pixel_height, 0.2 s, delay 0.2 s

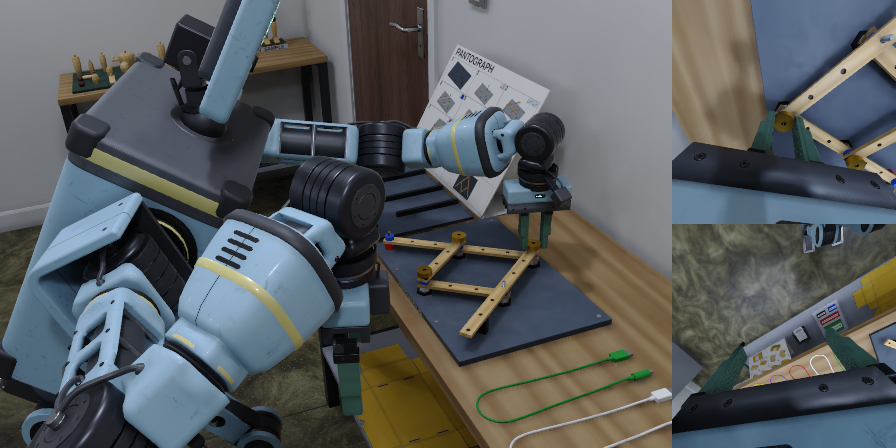R -21 513 612, 0 100 -1, 3 1 100, 110. L 315 686 1141, 1 100 1, -100 1 -1, 25. Base. Camera 744, -4 48 88, 100 8 0

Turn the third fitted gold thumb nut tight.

R352365231 L533243051501542501475 B500500500
